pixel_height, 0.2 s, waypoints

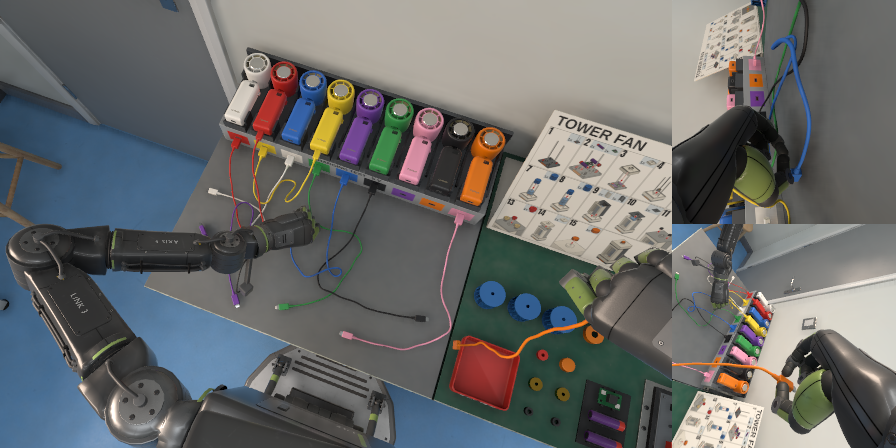R 256 405 67, 28 85 45, -84 -1 54, 1, tips 17 35 107, 18 58 108, 7 45 63, -10 43 56, -22 42 51. L -69 939 325, 15 70 70, -99 10 11, 0, tips 17 -40 106, 19 -51 107, 7 -45 63, -10 -43 56, -22 -42 51. Base. Camera 951, 1 95 32, 100 -1 0

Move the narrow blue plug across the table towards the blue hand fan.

R607291546500499501499t500511495i503488492m500499500r500500500l501499501 L301224011500500500500t501494497i501504498m500500500r500500500l500500501 B500500500
